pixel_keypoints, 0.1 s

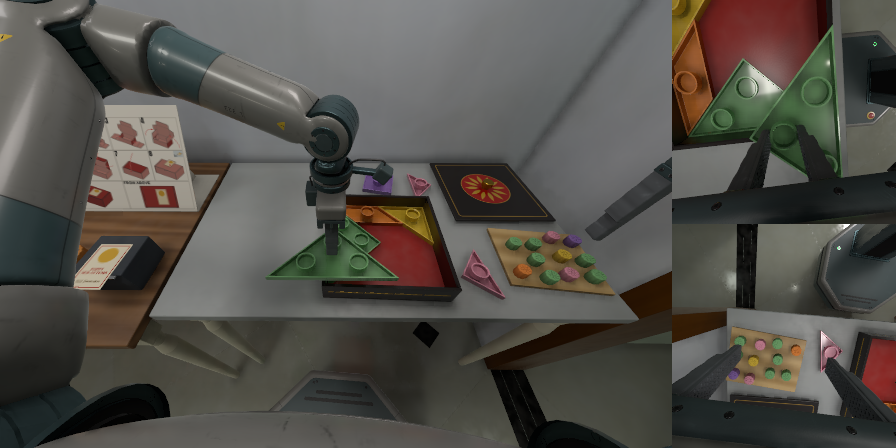R 494 14 359, 0 66 75, -100 -5 5, 128. L -9 38 507, -1 66 75, -1 75 -66, 40. Base. Camera 1290, 0 -66 -75

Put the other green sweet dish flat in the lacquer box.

R884418499851515500756508499 L534465498528535508526511489 B500500500
